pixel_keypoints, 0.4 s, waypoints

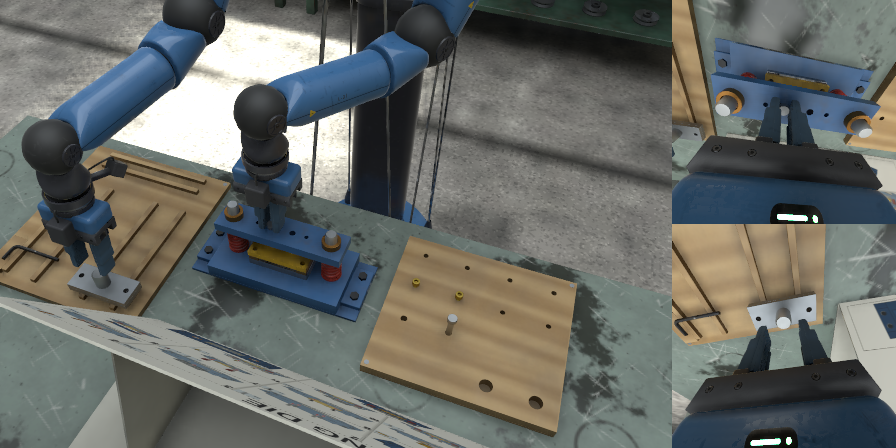R -390 59 959, -4 73 69, 93 27 -23, 41. L -106 -6 986, -2 66 75, 94 28 -22, 14. Base. Camera 842, 1 -66 -75

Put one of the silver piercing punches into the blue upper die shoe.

R244490525248562523279577524 L430412496449497495424485498 B500500500
